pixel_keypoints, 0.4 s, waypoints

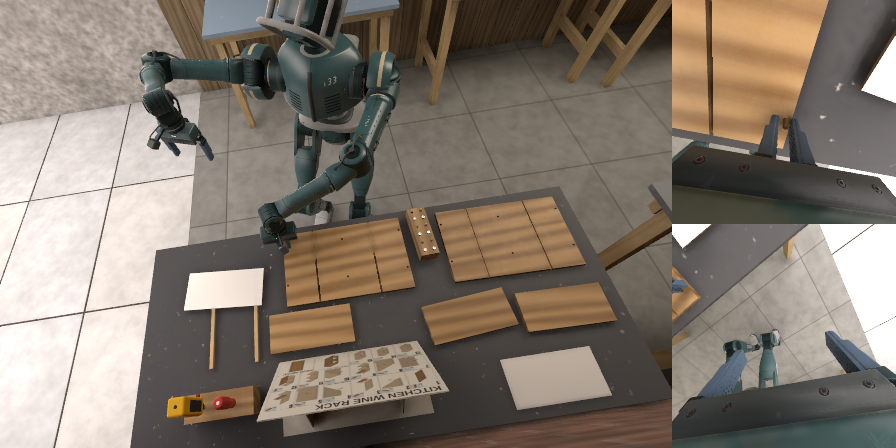R -454 -223 1101, 9 48 87, -97 -15 18, 110. L -177 74 1203, 8 47 88, -99 17 0, 15. Base. Camera 1105, -8 -48 -87

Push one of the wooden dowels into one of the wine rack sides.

R339353500 L440504484443528485452526485 B500500500
